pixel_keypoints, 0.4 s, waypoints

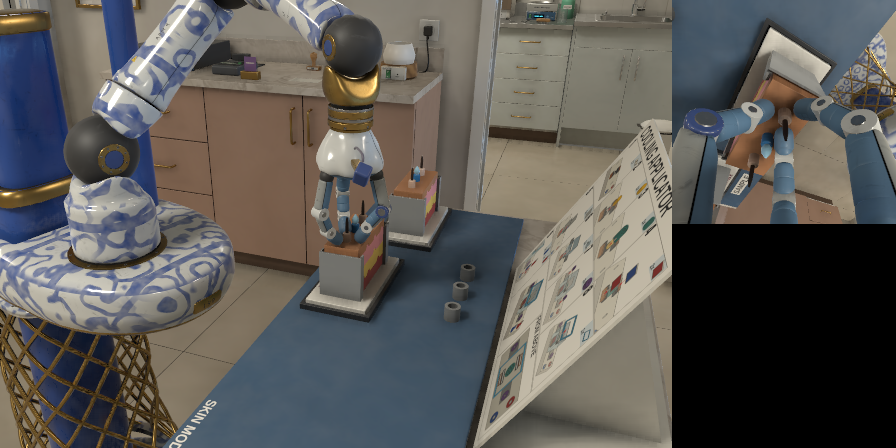R 16 10 851, -2 91 41, -93 -16 33, 21, tips 0 -18 146, 16 9 146, -16 9 146. Base. Camera 473, 0 -91 -41

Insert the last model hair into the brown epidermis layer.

R513369492526498492496490493t500496500i503502500m497502500 B500500500
